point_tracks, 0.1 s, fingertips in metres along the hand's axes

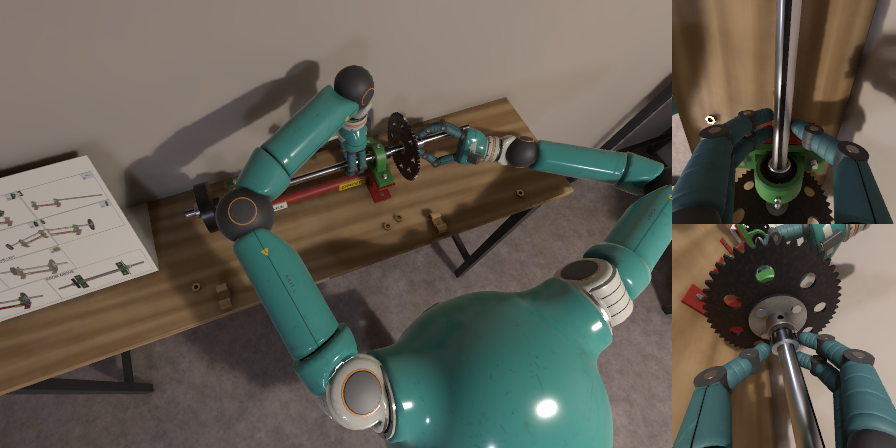R 213 -202 909, -98 -13 14, 2 -79 -61, 27, tips 0 -24 146, 12 24 147, -12 17 144. L 31 -148 873, 0 42 91, -36 -85 39, 19, tips 0 17 144, 12 -19 147, -12 -20 147. Base. Camera 841, 1 -42 -91
0: (471.4, 146.3, 0.893)
1: (419.7, 150.0, 0.924)
2: (422.8, 132.3, 0.895)
3 thumb: (0.000, -0.024, 0.146)
4 index: (0.012, 0.024, 0.147)
5 middle: (-0.012, 0.017, 0.144)
10: (350.3, 127.6, 0.764)
11: (345.1, 154.2, 0.881)
12: (351.2, 167.2, 0.866)
13 thumb: (0.000, 0.017, 0.144)
14 index: (0.012, -0.019, 0.147)
15 middle: (-0.012, -0.020, 0.147)
base: (0.000, 0.000, 0.000)

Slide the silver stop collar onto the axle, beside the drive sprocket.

0: (471.4, 146.3, 0.893)
1: (419.3, 151.7, 0.926)
2: (423.1, 130.3, 0.892)
3 thumb: (0.000, -0.027, 0.146)
4 index: (0.012, 0.027, 0.147)
5 middle: (-0.012, 0.025, 0.146)
10: (350.3, 127.7, 0.764)
11: (344.9, 153.9, 0.881)
12: (351.5, 167.8, 0.865)
13 thumb: (0.000, 0.018, 0.144)
14 index: (0.012, -0.021, 0.147)
